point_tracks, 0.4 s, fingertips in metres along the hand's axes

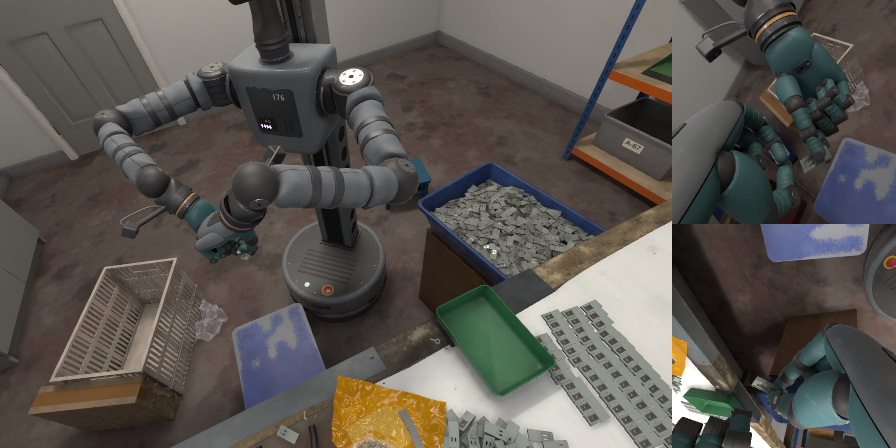R -179 48 666, 91 28 -32, 9 62 78, 0, tips 16 40 124, 16 54 126, 6 45 63, -10 43 56, -22 42 51. L -181 55 623, 12 66 74, 96 11 -25, 0, tips 18 -35 106, 19 -54 107, 7 -45 64, -10 -42 57, -22 -41 52. Camera 626, -12 -66 -74
0: (198.9, 229.9, 0.705)
1: (243.9, 244.0, 0.658)
2: (246.9, 249.6, 0.674)
3 thumb: (0.016, 0.040, 0.124)
4 index: (0.016, 0.054, 0.126)
5 middle: (0.006, 0.045, 0.063)
6 ring: (-0.010, 0.043, 0.056)
7 little: (-0.022, 0.042, 0.051)
10: (213.6, 207.6, 0.534)
11: (243.2, 253.0, 0.620)
12: (233.8, 251.6, 0.625)
13 thumb: (0.018, -0.035, 0.106)
14 index: (0.019, -0.054, 0.107)
15 middle: (0.007, -0.045, 0.064)
16 ring: (-0.010, -0.042, 0.057)
17 little: (-0.022, -0.041, 0.052)

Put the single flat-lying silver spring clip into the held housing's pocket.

0: (198.9, 229.8, 0.705)
1: (243.9, 243.9, 0.658)
2: (246.9, 249.6, 0.674)
3 thumb: (0.018, 0.052, 0.120)
4 index: (0.018, 0.041, 0.121)
6 ring: (-0.011, 0.042, 0.056)
10: (212.4, 206.2, 0.540)
11: (242.0, 251.4, 0.626)
12: (232.6, 250.0, 0.631)
13 thumb: (0.018, -0.040, 0.104)
14 index: (0.019, -0.051, 0.106)
17 little: (-0.021, -0.041, 0.052)
